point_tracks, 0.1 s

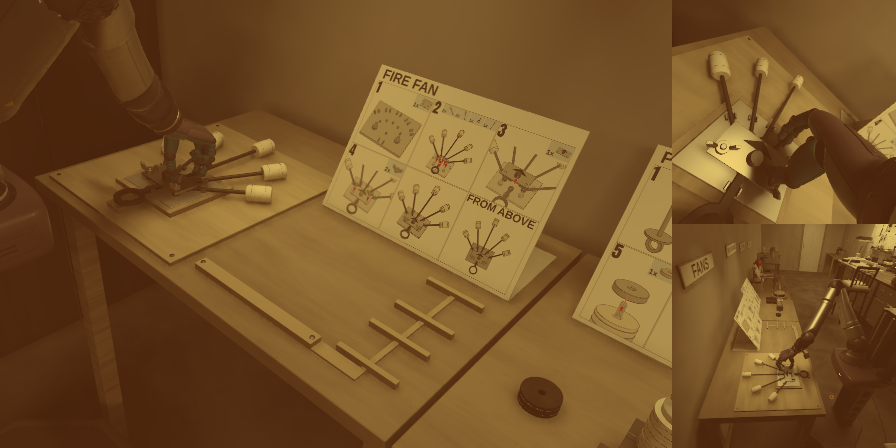R -291 -103 1192, -7 85 53, 60 -38 70, 44, tips 19 14 125, 24 73 125, 6 73 125, -10 40 66, -21 39 59. Base. Camera 612, 7 -85 -53
0: (185.0, 114.6, 1.128)
1: (175.8, 176.7, 1.169)
2: (200.6, 166.3, 1.214)
3: (0.019, 0.014, 0.125)
4: (0.024, 0.073, 0.125)
5: (0.006, 0.073, 0.125)
6: (-0.010, 0.040, 0.066)
7: (-0.021, 0.039, 0.059)
base: (0.000, 0.000, 0.000)

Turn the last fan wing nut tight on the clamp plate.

0: (191.2, 119.7, 1.111)
1: (183.4, 182.0, 1.155)
2: (205.0, 172.3, 1.195)
3: (0.018, 0.022, 0.124)
4: (0.023, 0.074, 0.125)
6: (-0.010, 0.041, 0.066)
